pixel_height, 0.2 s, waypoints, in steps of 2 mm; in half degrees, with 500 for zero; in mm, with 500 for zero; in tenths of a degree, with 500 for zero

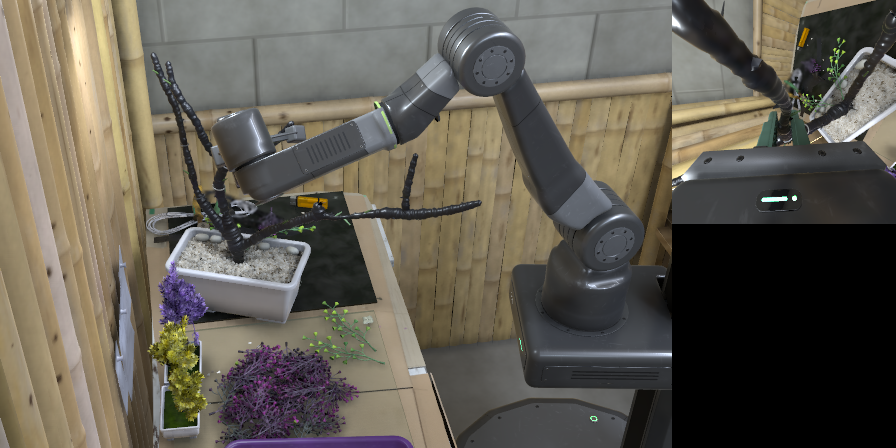R -163 851 1350, -12 63 77, 30 76 -58, 17. Base. Camera 1906, 0 59 81, 100 0 0

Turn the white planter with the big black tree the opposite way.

R238155528500500501483 B500500500
